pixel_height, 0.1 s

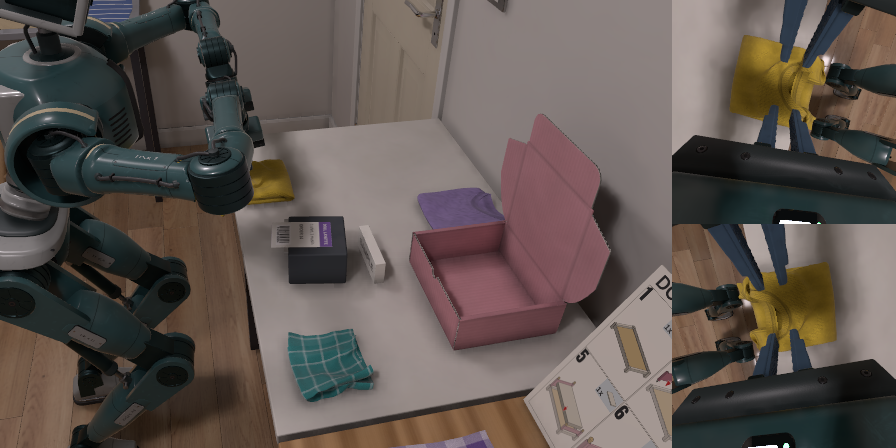R -180 744 1158, 6 94 34, 96 -15 25, 18. L -201 741 1237, 21 93 -29, -96 14 -25, 17. Base. Camera 830, 2 61 79, 100 -3 0

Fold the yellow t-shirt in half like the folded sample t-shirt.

R242164088500500501500 L237144090500500501500 B500500500
